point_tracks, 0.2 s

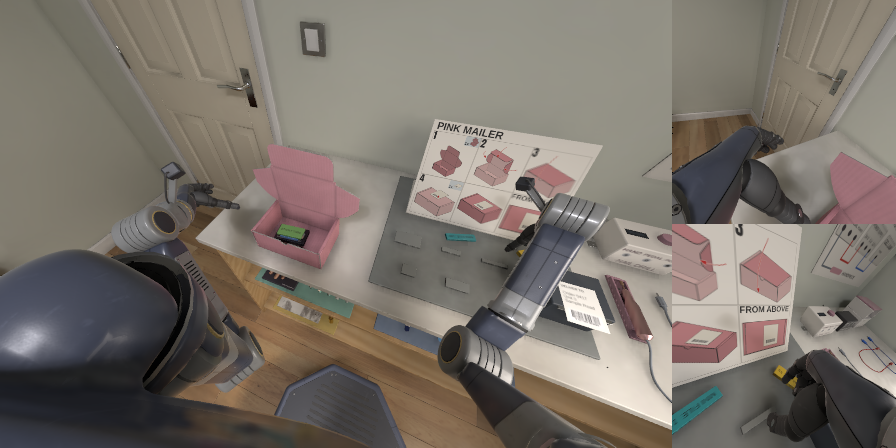R 482 56 588, -9 50 86, 95 -20 22, 29, tips 15 16 124, 15 77 126, 7 43 74, -10 40 66, -22 39 59. L -308 -73 603, 47 -9 88, 80 46 -39, 96, tips 15 12 123, 21 -106 124, 4 -106 125, -13 -107 122, -28 -104 102. Base. Head 22 50. Camera 588, 0 -64 -77
0: (562.7, 221.1, 0.485)
1: (511.3, 246.5, 0.583)
2: (525.9, 242.3, 0.593)
3: (0.015, 0.016, 0.124)
4: (0.015, 0.077, 0.126)
5: (0.007, 0.043, 0.074)
6: (-0.010, 0.040, 0.066)
7: (-0.022, 0.039, 0.059)
10: (170.6, 194.8, 0.497)
11: (233.8, 205.2, 0.580)
12: (207.9, 187.2, 0.625)
13: (0.015, 0.012, 0.123)
14: (0.021, -0.106, 0.124)
15: (0.004, -0.106, 0.125)
16: (-0.013, -0.107, 0.122)
17: (-0.028, -0.104, 0.102)
base: (0.000, 0.000, 0.000)
head: (0.388, 0.872)

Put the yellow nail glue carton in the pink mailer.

0: (582.5, 222.0, 0.487)
1: (529.9, 247.8, 0.586)
2: (545.7, 244.6, 0.593)
7: (-0.021, 0.039, 0.059)
10: (170.6, 194.8, 0.497)
11: (233.9, 205.2, 0.580)
12: (208.0, 187.2, 0.625)
